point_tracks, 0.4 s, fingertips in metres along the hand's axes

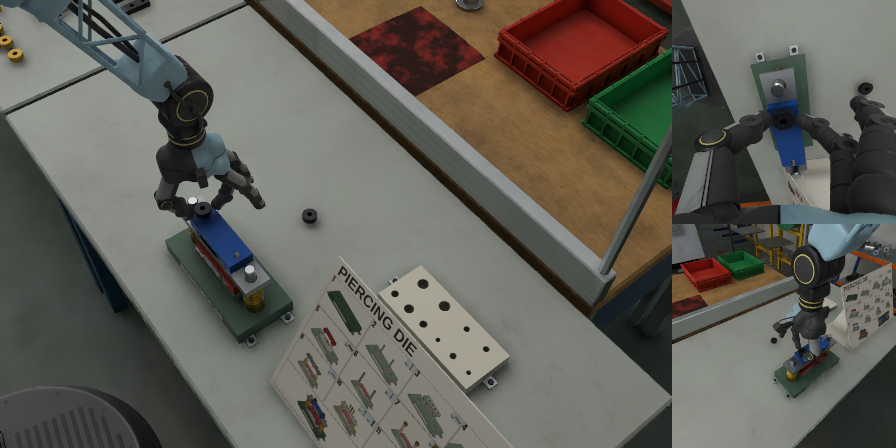R -238 -34 1385, 0 60 80, 92 -32 24, 30, tips 0 -28 175, 30 95 176, 0 25 177, -30 95 176. Base. Camera 2118, 0 -59 -80
0: (191.7, 159.3, 1.289)
1: (187.8, 208.4, 1.379)
2: (214.8, 199.5, 1.392)
3 thumb: (0.000, -0.028, 0.175)
4 index: (0.030, 0.095, 0.176)
5 middle: (0.000, 0.025, 0.177)
6 ring: (-0.030, 0.095, 0.176)
base: (0.000, 0.000, 0.000)

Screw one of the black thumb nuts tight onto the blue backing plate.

0: (192.1, 158.9, 1.289)
1: (196.0, 214.4, 1.371)
2: (206.6, 193.1, 1.400)
3 thumb: (0.000, -0.028, 0.176)
